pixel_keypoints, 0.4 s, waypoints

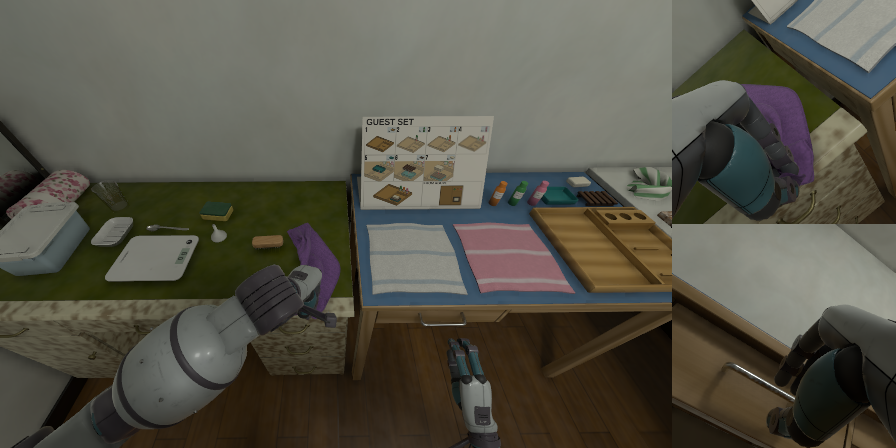R 311 335 703, -1 -53 85, 0 -85 -53, 26, tips 21 35 153, 30 81 154, 5 81 154. L -66 204 655, -1 72 69, -18 68 -71, 0, tips 21 -41 152, 29 -60 154, 6 -57 153. Base. Head 0 46. Camera 1394, 0 -70 -72

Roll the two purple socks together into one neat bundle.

R636761500614695500618680500t500501500i500501500m500501501 L476551567473614514475606518t502484495i500509496m500502499 B500500500
